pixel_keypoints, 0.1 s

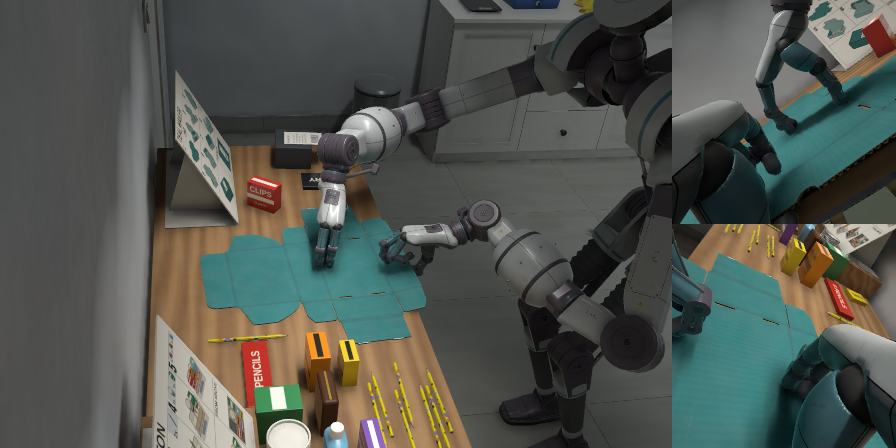R -12 63 1911, -8 83 56, -18 54 -82, 87, tips 20 4 153, 29 111 154, 5 111 154. L 150 111 1887, -51 77 38, 84 36 40, 24, tips 24 -27 134, 25 -88 135, 8 -55 92. Base. Camera 1147, 7 -83 -56

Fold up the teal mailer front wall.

R498488509498531505492561512t501503501i501498500m501499501 L583503495563563495551556497t500499499i500499499m500500501 B500500500
